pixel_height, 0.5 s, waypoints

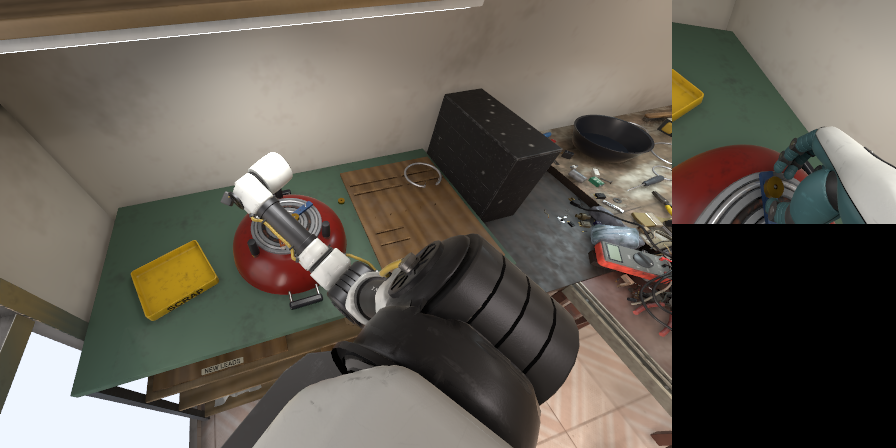R -220 593 531, 0 100 0, -66 0 75, 28, tips 15 25 125, 24 68 125, 6 69 125, -10 40 63, -21 39 58. Base. Head -51 51. Camera 732, 0 78 63, 100 0 0

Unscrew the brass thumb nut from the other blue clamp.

R258210135500624499501t500500500i500500500m500500500r500500503l500500502 B500500500
